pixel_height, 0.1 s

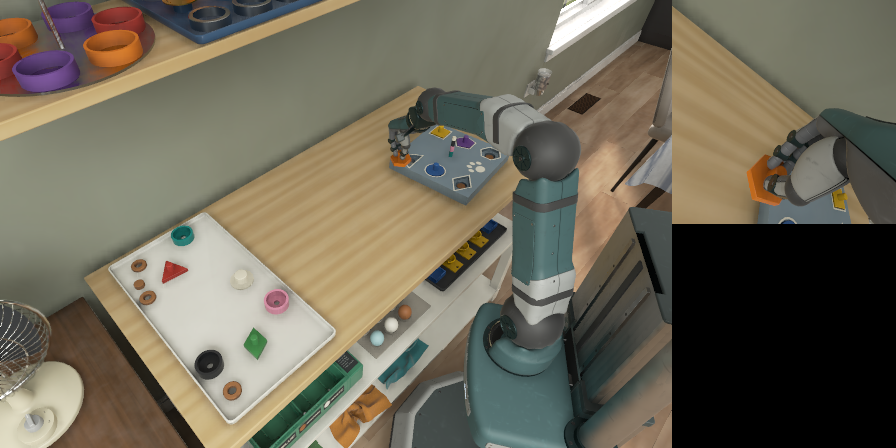R 166 758 1002, 8 100 2, -45 1 89, 7, tips 16 33 124, 24 54 125, 6 57 125. Base. Camera 898, -1 72 69, 100 2 0

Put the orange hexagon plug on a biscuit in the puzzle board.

R417145142500511500493t499506499i499498499m500495498 B500500500
